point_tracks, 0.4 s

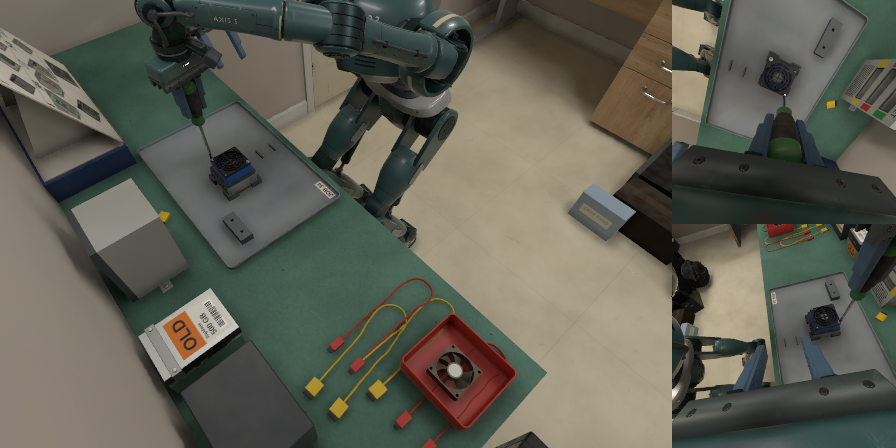R -238 -374 936, 46 85 26, -76 53 -37, 48. L -290 -239 848, 0 58 81, -62 64 -46, 29. Base. Camera 778, -1 -58 -82
0: (199.8, 4.2, 0.905)
1: (241.9, 51.0, 0.949)
2: (215.8, 62.6, 0.923)
10: (174.2, 51.8, 0.751)
11: (183.1, 111.9, 0.837)
12: (201.6, 99.6, 0.860)
base: (0.000, 0.000, 0.000)

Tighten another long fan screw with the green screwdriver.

0: (199.9, 4.2, 0.905)
1: (242.0, 51.0, 0.949)
2: (215.9, 62.7, 0.923)
10: (175.5, 54.6, 0.755)
11: (188.8, 109.7, 0.850)
12: (198.1, 106.0, 0.857)
